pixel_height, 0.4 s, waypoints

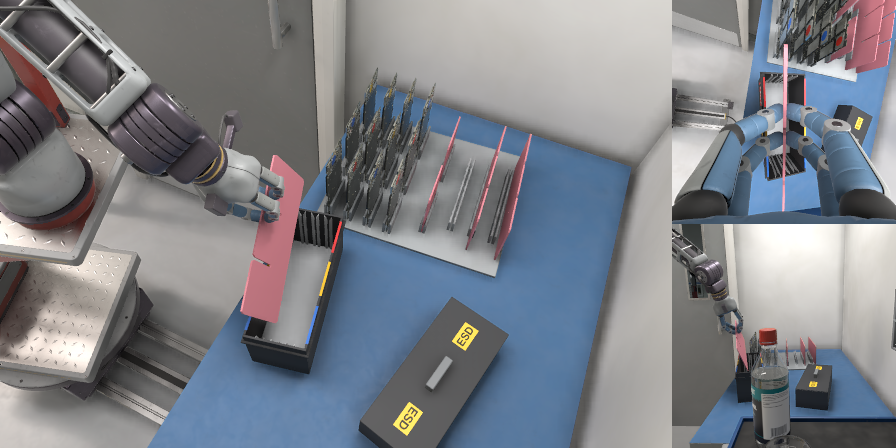R -110 660 464, 36 90 23, 92 -31 -22, 0, tips 18 -5 146, 18 8 146, -18 6 146, -18 -7 146. Base. Camera 916, 0 84 54, 100 0 0

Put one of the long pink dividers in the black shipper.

R287203261482504531500t500518489i500474485m500475486r500524486 B500500500
